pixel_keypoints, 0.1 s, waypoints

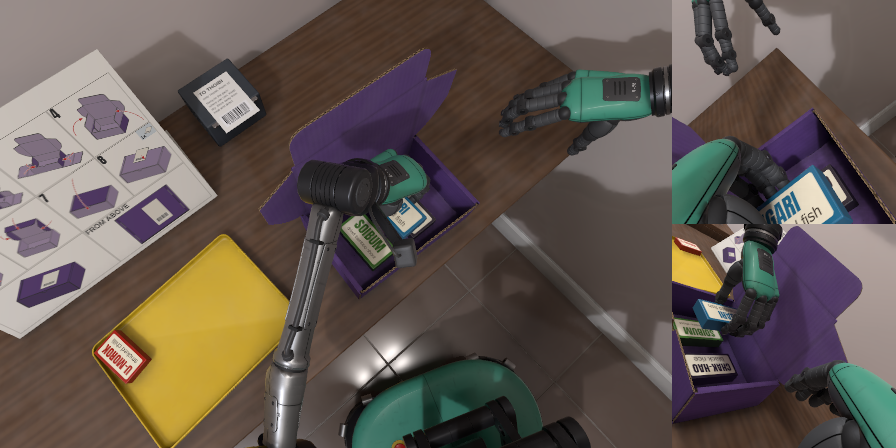R 312 -130 584, -23 25 94, -96 -24 -17, 96, tips 15 -13 123, 21 106 124, 4 107 126, -12 107 122, -28 102 104. L 98 -28 613, 3 32 95, -80 58 -17, 44, tips 16 -13 125, 21 -73 125, 4 -73 125, -13 -72 122, -27 -70 110. Base. Camera 1449, -3 -31 -95

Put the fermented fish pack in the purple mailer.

R775305500734387499672357500t500500500i500501500m500501500l499502499 L588403516563467516586441511t498475495i500514497m500508498r500504499l501502500 B500500500
